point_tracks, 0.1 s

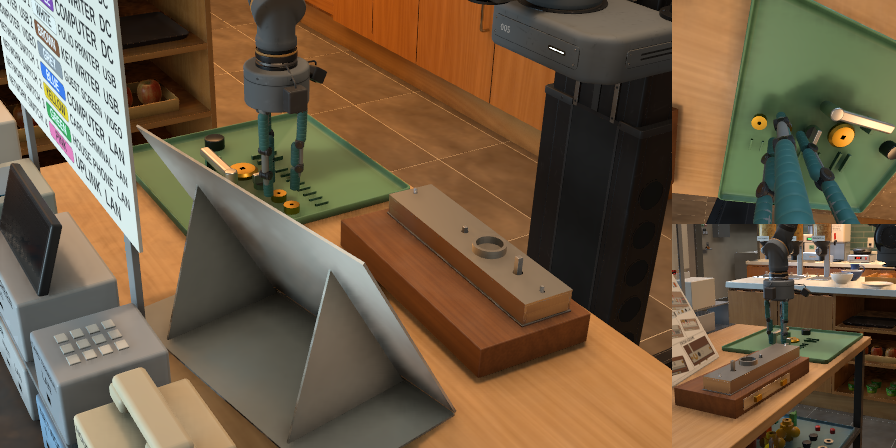R -93 -69 1572, -2 87 49, -100 -1 -1, 38. Camera 1567, 1 -87 -49
0: (276.1, 110.9, 1.514)
1: (295.1, 180.4, 1.573)
2: (258.7, 179.9, 1.572)

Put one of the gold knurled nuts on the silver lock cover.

0: (276.5, 113.5, 1.516)
1: (295.4, 182.9, 1.575)
2: (259.1, 182.3, 1.575)
